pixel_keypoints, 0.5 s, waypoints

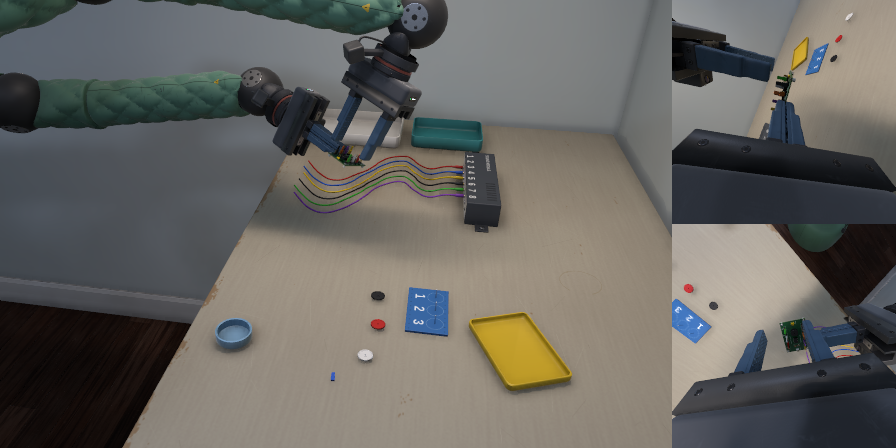R 27 -128 951, -43 82 38, -70 -57 43, 51. L 5 -124 1017, 69 57 -44, -43 82 38, 0. Camera 569, 1 -85 -52

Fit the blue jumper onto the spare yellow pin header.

R538327397520450419501435399 L455337501499394499504383502
